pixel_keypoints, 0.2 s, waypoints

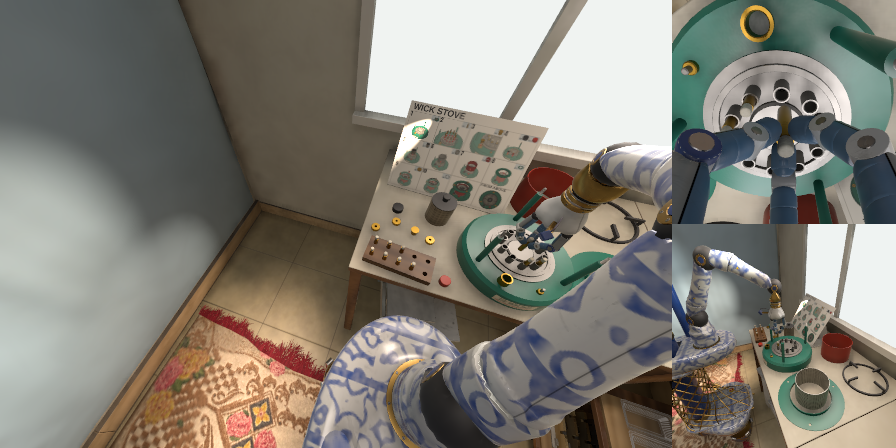R 493 43 640, 0 58 81, -19 -80 57, 7, tips 0 -11 146, 11 6 146, -10 5 146. Base. Camera 1519, 0 -58 -81

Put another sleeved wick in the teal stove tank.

R720490532689535531685526523t500509495i487493493m513493492 B499500501
